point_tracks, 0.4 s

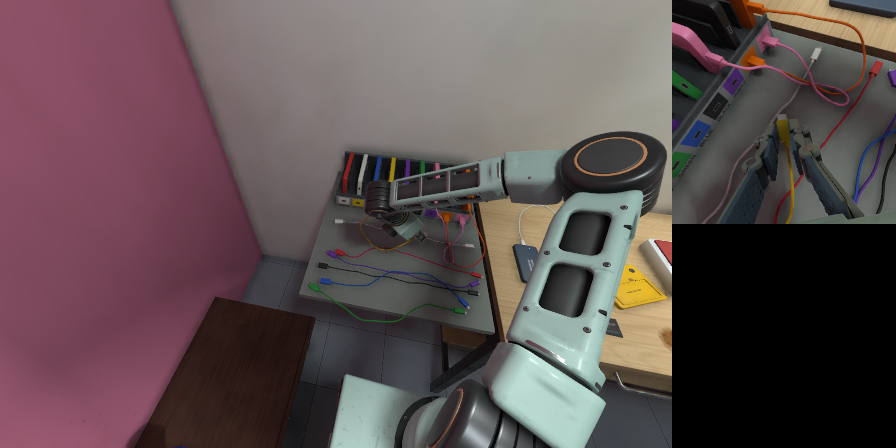R 249 32 811, 54 30 78, 48 65 -58, 15. Base. Camera 696, 0 -65 -76
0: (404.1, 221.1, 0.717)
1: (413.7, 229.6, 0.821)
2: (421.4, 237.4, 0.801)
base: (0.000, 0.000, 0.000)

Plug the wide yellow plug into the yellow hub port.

0: (389.6, 212.4, 0.650)
1: (402.4, 222.0, 0.754)
2: (408.2, 225.5, 0.743)
